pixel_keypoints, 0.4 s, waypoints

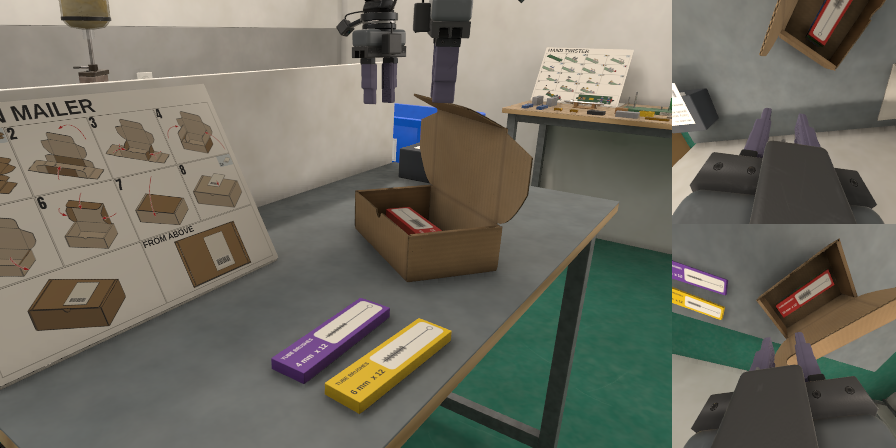R 148 -185 754, -1 92 38, 11 -38 92, 32. L 84 -246 1047, 2 96 28, -81 18 -55, 36. Base. Camera 1099, 1 -94 -34

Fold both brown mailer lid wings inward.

R666175433644326448661315442 L553207503542305502566303497 B500500500
